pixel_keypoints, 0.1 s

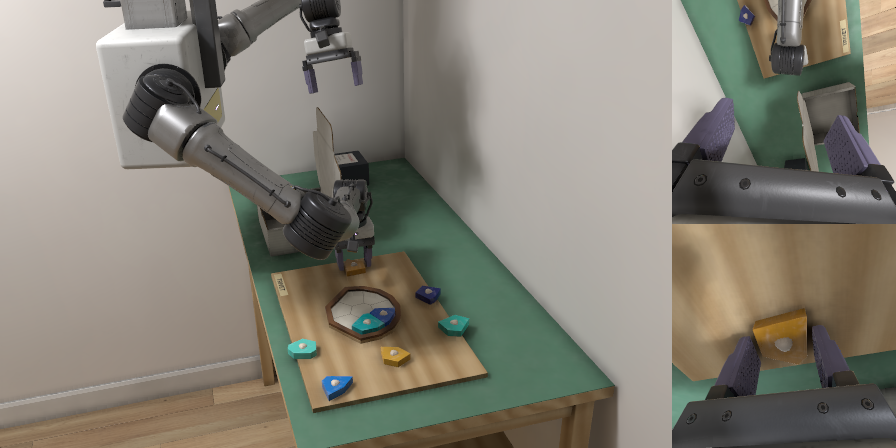R 43 89 1691, 6 89 45, -98 13 -14, 56. L -2 -309 1548, 18 96 21, -95 11 31, 94. Base. Camera 877, -5 -89 -45

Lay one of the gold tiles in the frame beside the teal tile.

R514488501532551501501557501 L489207500 B500500500
